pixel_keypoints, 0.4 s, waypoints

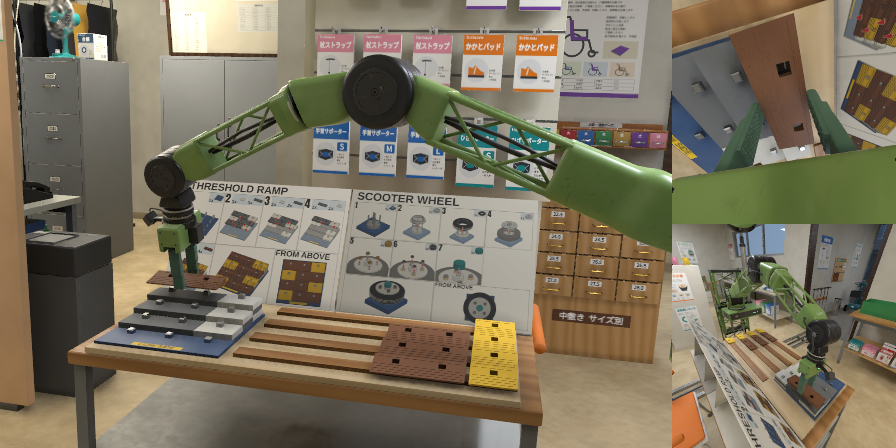R -318 118 1430, 3 92 38, 23 -38 90, 56. Base. Camera 478, 3 -98 -19

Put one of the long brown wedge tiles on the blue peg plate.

R346508501345596504358574498
